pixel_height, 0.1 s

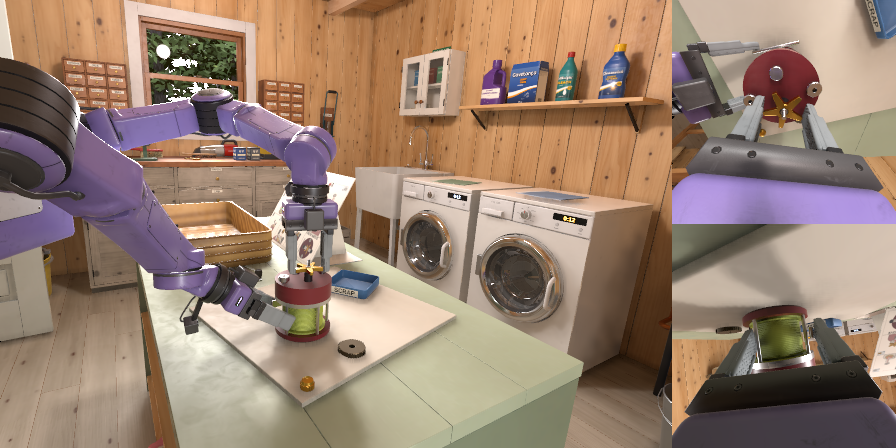R -102 342 681, 70 56 44, -53 0 85, 80. L -43 244 682, 0 100 0, 96 0 28, 54. Base. Camera 394, 1 23 97, 100 -4 0

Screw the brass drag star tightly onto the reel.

R276311051500500500490 L308264149500546500490 B500500500
